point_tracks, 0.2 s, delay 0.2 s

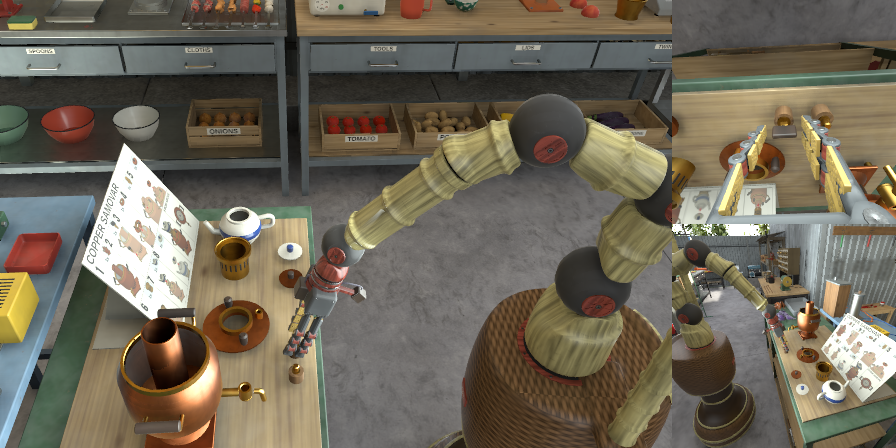R -87 242 1257, -36 73 58, 8 64 -76, 54. Camera 1072, 3 -76 -65
0: (313.5, 299.0, 1.188)
1: (294.0, 322.2, 1.285)
2: (295.0, 349.4, 1.229)

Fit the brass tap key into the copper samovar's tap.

0: (313.3, 298.8, 1.188)
1: (294.1, 329.2, 1.270)
2: (294.5, 341.7, 1.244)
